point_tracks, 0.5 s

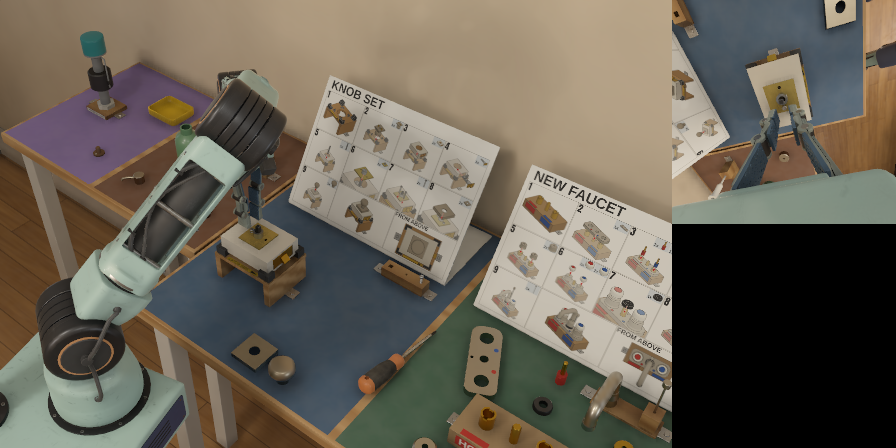R -167 -21 1537, -1 74 67, -62 52 -58, 20. Base. Camera 1963, 1 -75 -66
0: (244.6, 163.3, 1.456)
1: (255.9, 207.0, 1.548)
2: (241.8, 217.6, 1.525)
base: (0.000, 0.000, 0.000)

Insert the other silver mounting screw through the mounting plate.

0: (312.7, 163.0, 1.429)
1: (319.9, 207.6, 1.521)
2: (306.6, 218.4, 1.497)
